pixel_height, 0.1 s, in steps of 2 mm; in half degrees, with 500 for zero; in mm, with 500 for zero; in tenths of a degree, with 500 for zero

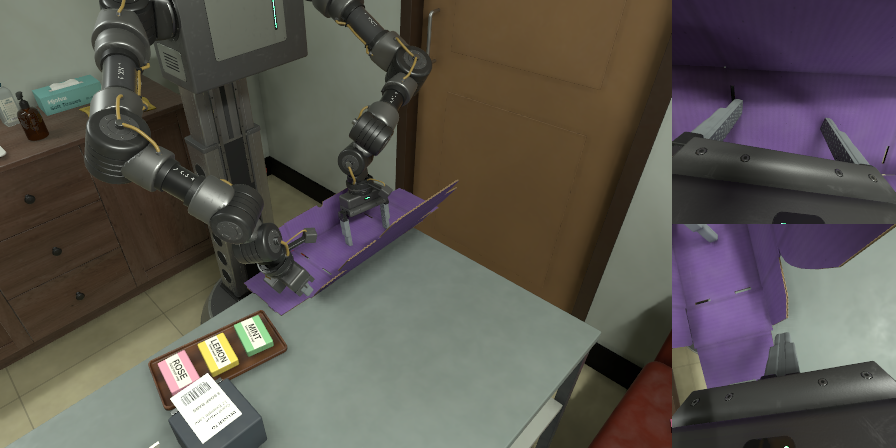R -102 764 765, 34 89 30, 67 -1 -75, 0. L 45 812 1016, 12 98 -19, -84 0 -54, 110. Base. Camera 1609, -3 61 79, 100 5 0

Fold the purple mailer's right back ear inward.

R306290421500500500501 L367233394501502501501 B500500500
